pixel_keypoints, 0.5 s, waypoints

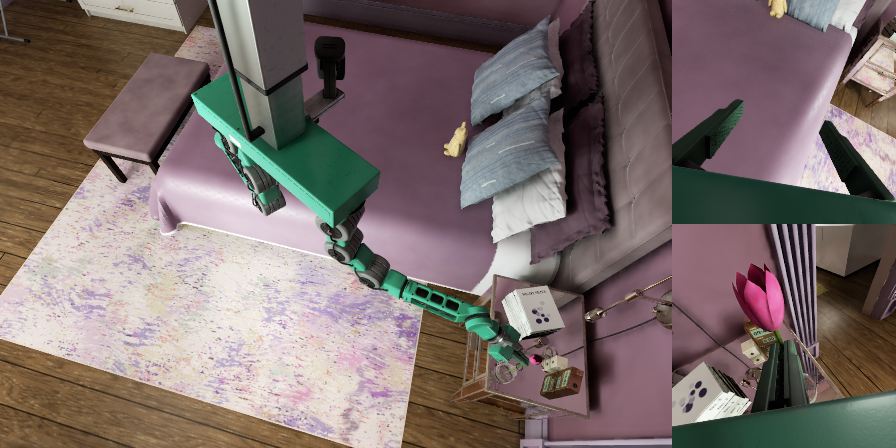R 645 472 1310, 74 66 12, -57 72 -41, 4. L -269 -312 1786, 81 20 55, 9 88 -46, 104. Base. Camera 1648, 0 -50 -87

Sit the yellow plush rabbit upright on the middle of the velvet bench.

R665674500693695506686720494 B500500500
